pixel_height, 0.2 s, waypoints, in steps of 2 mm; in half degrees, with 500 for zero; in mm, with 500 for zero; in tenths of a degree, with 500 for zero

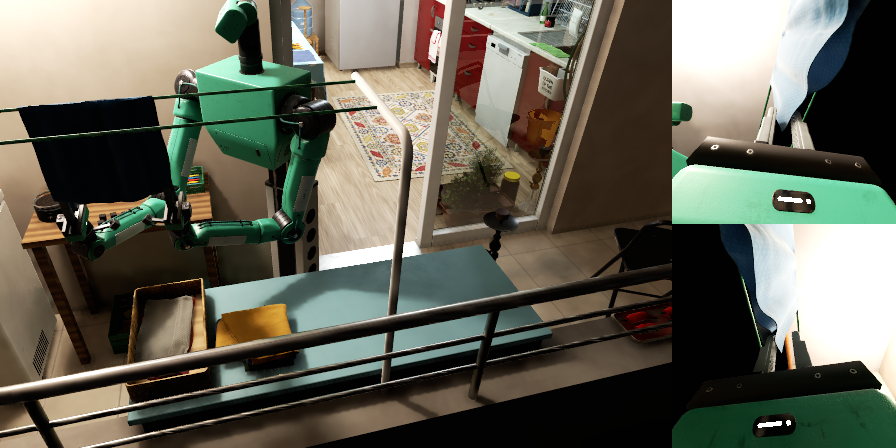R -710 718 1129, 6 -97 -24, -20 -25 95, 24. L -457 724 1195, 2 -97 -23, 12 23 -97, 23. Base. Camera 2013, 0 58 82, 100 -1 0

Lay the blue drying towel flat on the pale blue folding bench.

R063194648506498501497 L167184645504504500500 B500500500
